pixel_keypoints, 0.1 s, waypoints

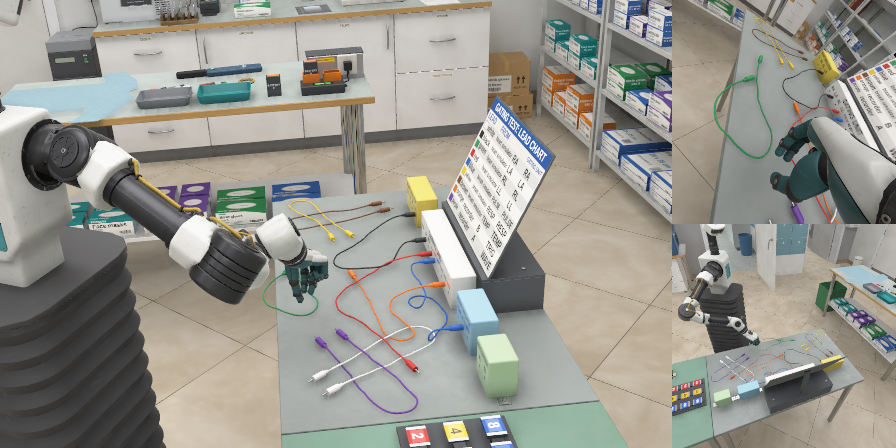R -71 152 1722, 7 90 44, 39 -43 81, 21, tips 15 29 124, 24 65 125, 6 65 125, -10 40 67, -21 39 60. Base. Camera 969, -6 -90 -44

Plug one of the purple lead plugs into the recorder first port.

R464530499464611498473594501t500500500i500500500m500500500r500501499l500500499 B495471499
